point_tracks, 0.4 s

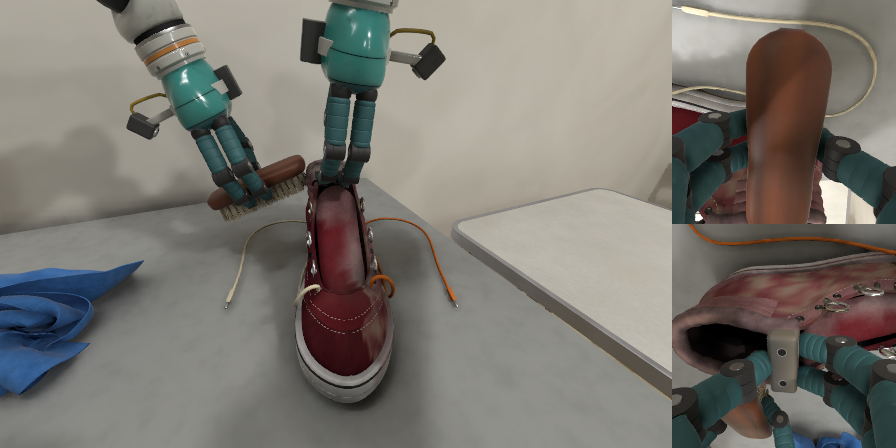R -2 -63 332, -15 79 60, 15 62 -77, 12, tips 0 -15 145, 12 15 146, -12 14 145. L -102 -48 381, 38 77 51, -15 -50 86, 27, tips 0 22 145, 12 -21 146, -12 -22 146. Base. Head -12 30. Camera 1061, 0 -86 -50
0: (353.3, 43.0, 0.260)
1: (331.0, 159.9, 0.344)
2: (335.0, 173.3, 0.319)
3: (0.000, -0.015, 0.145)
4: (0.012, 0.015, 0.146)
5: (-0.012, 0.014, 0.145)
10: (197.3, 92.8, 0.319)
11: (256.7, 178.9, 0.401)
12: (253.7, 193.1, 0.361)
13: (0.000, 0.022, 0.145)
14: (0.012, -0.021, 0.146)
15: (-0.012, -0.022, 0.146)
base: (0.000, 0.000, 0.000)
head: (-0.209, 0.526)

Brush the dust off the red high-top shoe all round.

0: (352.9, 44.3, 0.260)
1: (331.3, 163.1, 0.340)
2: (333.9, 171.6, 0.324)
3: (0.000, 0.017, 0.127)
4: (0.012, -0.010, 0.134)
5: (-0.012, -0.010, 0.133)
10: (186.4, 99.9, 0.281)
11: (253.8, 196.6, 0.355)
12: (251.5, 208.4, 0.328)
13: (0.000, -0.008, 0.130)
14: (0.012, 0.003, 0.136)
15: (-0.012, 0.003, 0.135)
